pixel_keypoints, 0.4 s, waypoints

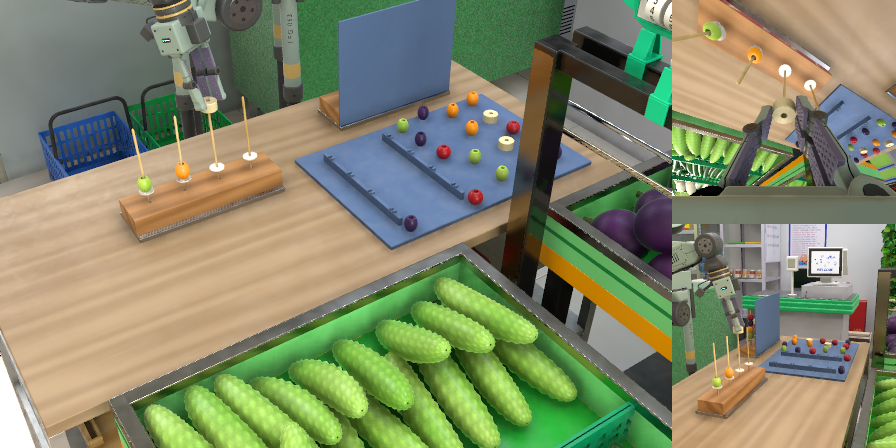R -231 -228 1463, 26 84 48, 47 -54 70, 29. Base. Camera 934, -1 -79 -61

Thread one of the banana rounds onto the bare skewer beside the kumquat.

R352269531367368532381350528
